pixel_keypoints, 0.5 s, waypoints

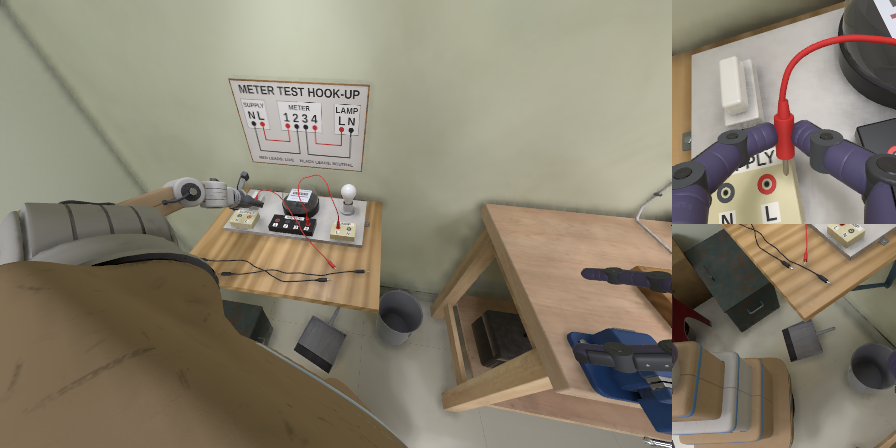R 295 95 254, -58 16 80, 71 -38 60, 126, tips 0 -74 146, 0 74 147. L -300 -85 824, 10 -4 99, 93 35 -8, 5, tips 0 12 145, 0 -10 145. Base. Camera 647, 0 -70 -71

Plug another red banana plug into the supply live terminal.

R919658498756692499758574499 L399493515412467492408466489t500475486i500535478 B500500500
